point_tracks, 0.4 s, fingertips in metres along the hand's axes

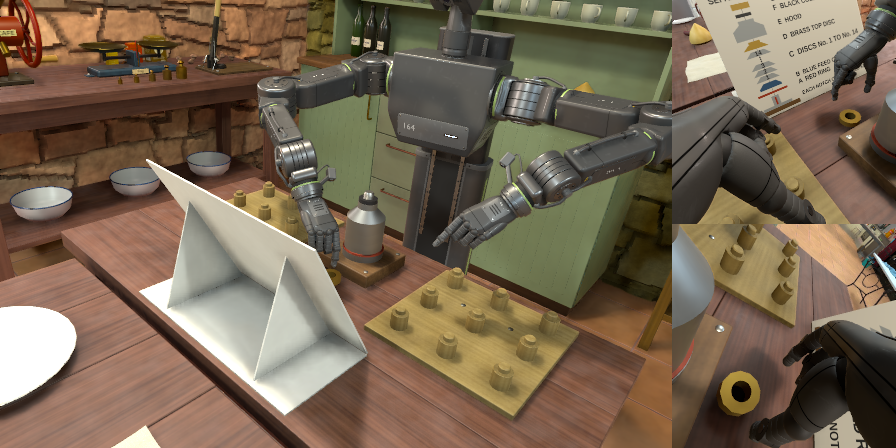R -23 60 1026, -3 88 47, 52 41 -75, 41, tips 13 2 104, 13 76 106, 5 37 62, -8 34 55, -18 33 50. L 224 23 946, -39 54 75, 79 -22 57, 59, tips 13 9 104, 12 -88 104, 5 -37 62, -8 -34 55, -18 -33 50. Base. Camera 1346, 8 -89 -45
0: (325.2, 199.3, 0.970)
1: (316.5, 245.6, 1.049)
2: (331.4, 259.2, 1.003)
3 thumb: (0.013, 0.002, 0.104)
4 index: (0.013, 0.076, 0.106)
5 middle: (0.005, 0.037, 0.062)
6 ring: (-0.008, 0.034, 0.055)
7 little: (-0.018, 0.033, 0.050)
10: (493.3, 198.8, 0.856)
11: (466.9, 230.7, 0.968)
12: (439.6, 240.3, 0.923)
13 thumb: (0.013, 0.009, 0.104)
14 index: (0.012, -0.088, 0.104)
15 middle: (0.005, -0.037, 0.062)
16 ring: (-0.008, -0.034, 0.055)
17 little: (-0.018, -0.033, 0.050)
base: (0.000, 0.000, 0.000)

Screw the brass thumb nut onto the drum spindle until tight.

0: (325.6, 205.3, 0.969)
1: (313.3, 251.7, 1.044)
2: (330.8, 265.1, 1.002)
3 thumb: (0.013, 0.003, 0.104)
10: (493.2, 198.8, 0.856)
11: (466.8, 230.6, 0.968)
12: (439.6, 240.2, 0.923)
17 little: (-0.017, -0.033, 0.049)
